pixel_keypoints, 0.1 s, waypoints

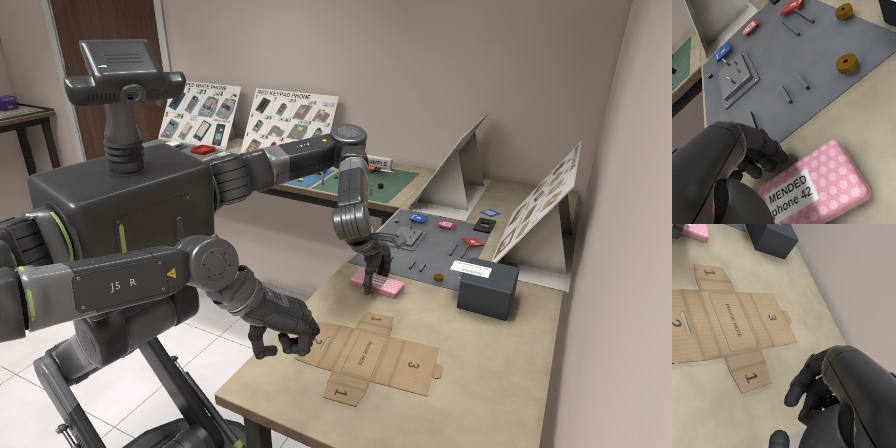R -79 206 750, 0 90 43, 95 -13 29, 12, tips 17 28 106, 18 66 108, 6 43 74, -10 40 66, -22 39 60. L 97 137 1154, -1 91 43, -49 37 -79, 75, tips 15 -2 124, 21 -92 125, 4 -92 125, -12 -93 122, -28 -93 108. Base. Camera 633, 0 -90 -43

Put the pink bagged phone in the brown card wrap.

R446597499440696501457690499t500501499i499500500m500500500r500500500l500500500 L541517500532592509545572491t500486500i500515500m500515500r500515500l501516502 B500500500
